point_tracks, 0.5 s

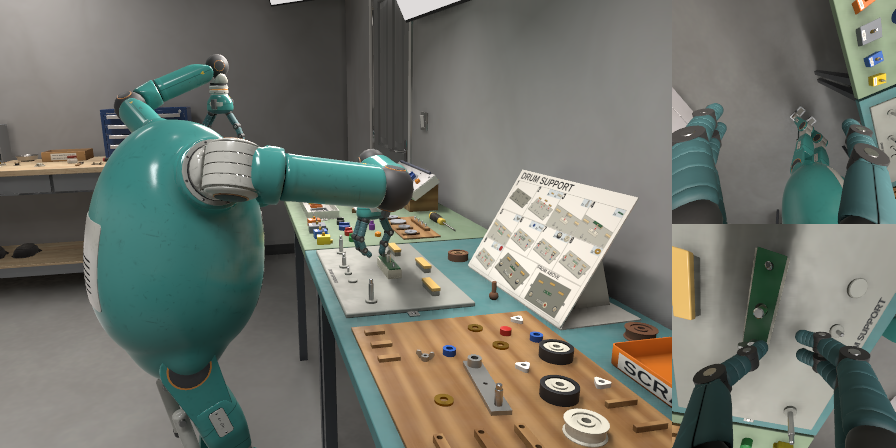R 101 69 1420, 4 97 22, -88 13 -45, 30, tips 0 -27 147, 12 21 147, -12 21 146. L -374 -277 1737, 2 96 26, 94 7 -33, 126, tips 0 75 145, 12 -74 147, -12 -74 147. Base. Camera 469, -2 -97 -24
0: (371.5, 205.0, 1.393)
1: (380.3, 247.3, 1.431)
2: (364.4, 250.2, 1.409)
3: (0.000, -0.027, 0.147)
4: (0.012, 0.021, 0.147)
5: (-0.012, 0.021, 0.146)
10: (218.8, 101.8, 1.706)
11: (241.1, 139.6, 1.713)
12: (202.6, 138.7, 1.761)
13: (0.000, 0.075, 0.145)
14: (0.012, -0.074, 0.147)
15: (-0.012, -0.074, 0.147)
base: (0.000, 0.000, 0.000)

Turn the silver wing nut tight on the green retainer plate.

0: (378.0, 202.9, 1.420)
1: (385.3, 244.7, 1.456)
2: (371.7, 247.1, 1.436)
3: (0.000, -0.021, 0.145)
4: (0.012, 0.020, 0.147)
10: (218.8, 101.9, 1.706)
11: (241.1, 139.6, 1.714)
12: (202.6, 138.8, 1.762)
